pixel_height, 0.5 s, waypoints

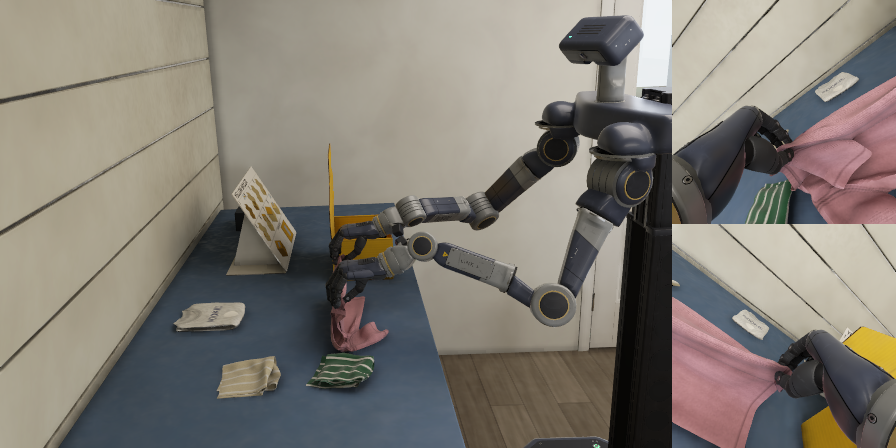R -17 606 1674, -47 88 1, -88 -47 1, 0, tips 16 41 123, 21 57 125, 4 55 125, -13 52 122, -28 54 109. L -21 606 1406, -47 88 1, 88 47 -2, 2, tips 16 -40 123, 21 -57 125, 4 -56 125, -13 -51 122, -28 -52 109. Base. Camera 728, -1 29 96, 100 4 0

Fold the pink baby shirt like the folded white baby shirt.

R349267102500502509500t500507497i500493498m500499500r500500500 L348307103501502508498t500490496i500508497m500504499r500500500l500500500 B500500500
